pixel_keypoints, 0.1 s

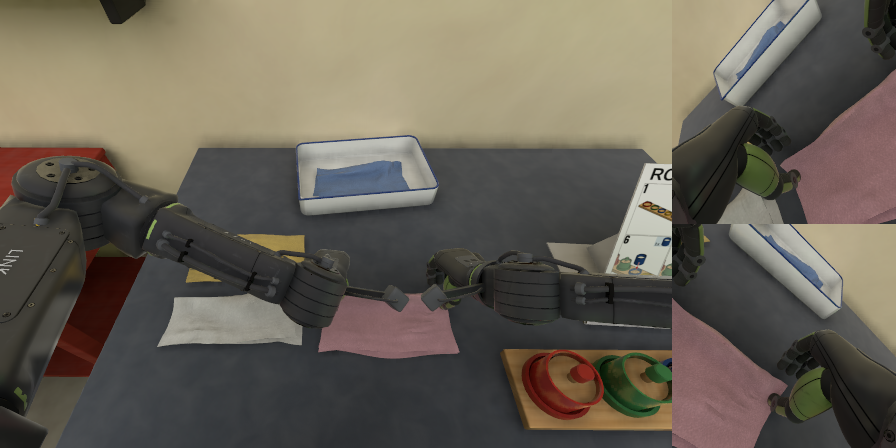R 194 127 582, -1 64 77, -14 -76 63, 33, tips 15 23 124, 21 71 125, 4 71 125, -13 72 121, -28 74 109. L 0 129 582, 0 64 77, -12 76 -64, 34, tips 15 -22 124, 21 -71 125, 4 -71 125, -13 -72 122, -27 -74 109. Base. Head 0 50. Camera 571, 0 -64 -77

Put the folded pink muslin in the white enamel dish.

R619550525604620521594583520t500500500i500500500m500500500r500500500l500500500 L498552523496625517501584522t500500501i500500500m500500500r500500500l500500500 B500500500
